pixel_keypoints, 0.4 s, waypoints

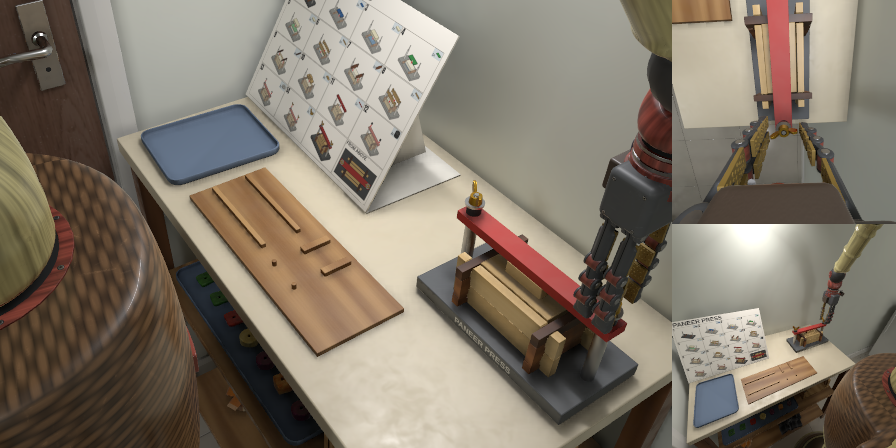R 303 78 780, 0 75 67, 84 -36 41, 48. Camera 732, 0 -75 -66

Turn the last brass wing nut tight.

R808480500781640485772571514
